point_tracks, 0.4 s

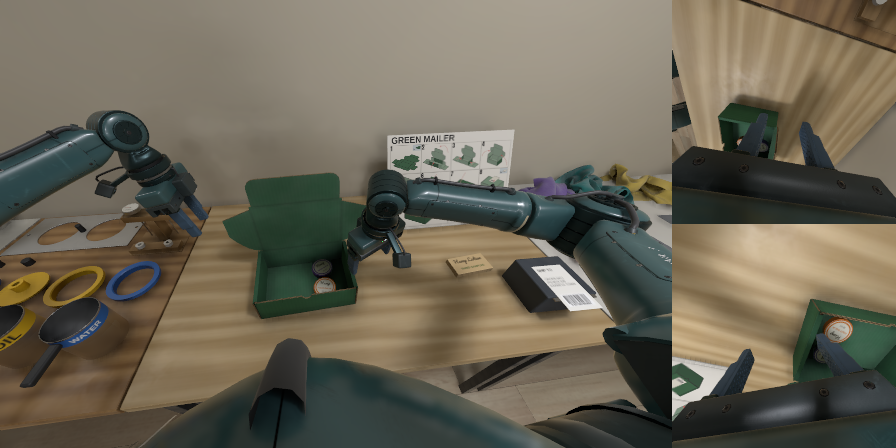R 79 80 526, -1 62 79, -83 43 -35, 88. L -310 -3 504, 19 70 69, -15 -67 72, 45. Base. Head -10 43. Camera 534, 0 -73 -68
0: (376.9, 226.3, 0.431)
1: (386.1, 246.5, 0.544)
2: (350.3, 268.8, 0.507)
10: (158.1, 177.0, 0.421)
11: (201.2, 212.5, 0.528)
12: (192.6, 232.0, 0.480)
base: (0.000, 0.000, 0.000)
head: (-0.176, 0.750)

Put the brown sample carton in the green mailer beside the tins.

0: (421.4, 217.9, 0.455)
1: (418.0, 236.9, 0.573)
2: (402.4, 268.9, 0.514)
10: (158.0, 177.0, 0.421)
11: (201.1, 212.6, 0.528)
12: (192.5, 232.1, 0.480)
head: (-0.173, 0.749)
